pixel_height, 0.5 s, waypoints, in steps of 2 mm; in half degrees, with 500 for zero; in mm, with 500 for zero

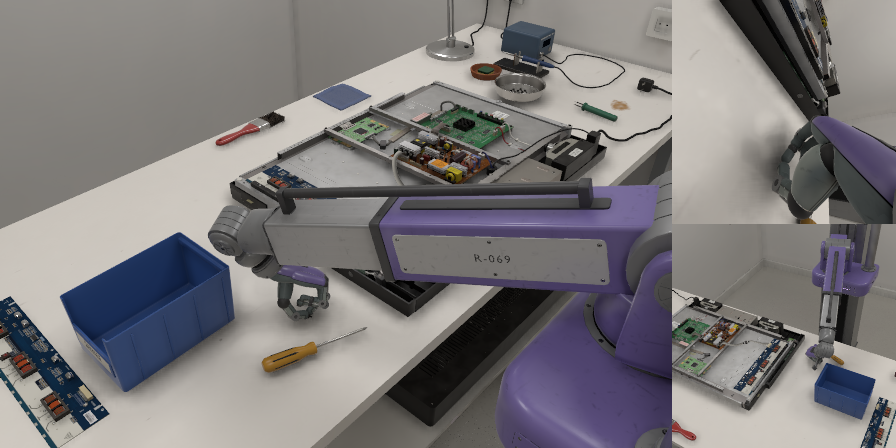R -62 797 786, 13 92 -37, 88 7 48, 0, tips 18 39 104, 20 52 102, 7 32 75, -8 29 69, -16 30 60. Camera 1596, -1 59 80, 100 2 0

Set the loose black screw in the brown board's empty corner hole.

R309316403500500500501t500505497i500498499m500501497r500500496l500501500
